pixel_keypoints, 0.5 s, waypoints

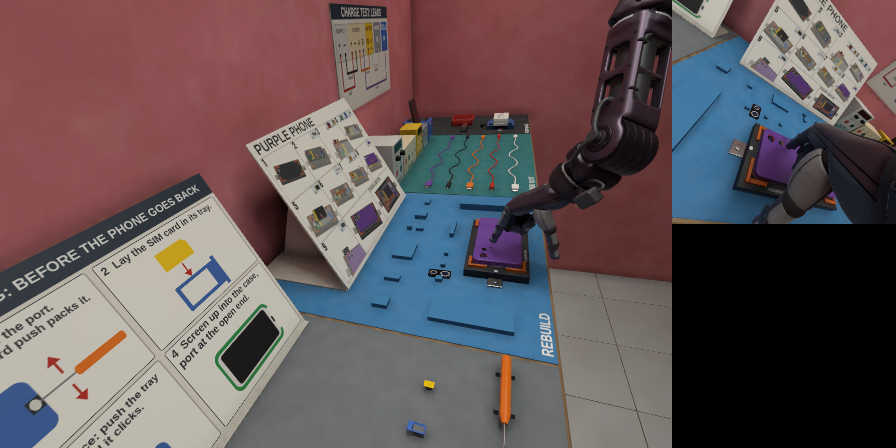R 314 36 614, 12 89 45, -71 -24 66, 59, tips 12 -10 103, 13 88 104, 5 37 63, -8 34 56, -18 33 50. Base. Camera 1201, -12 -89 -45

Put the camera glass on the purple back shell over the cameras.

R667435510679540525644528494t501517491i500486492m500500500r500500500l500499499 B500500500
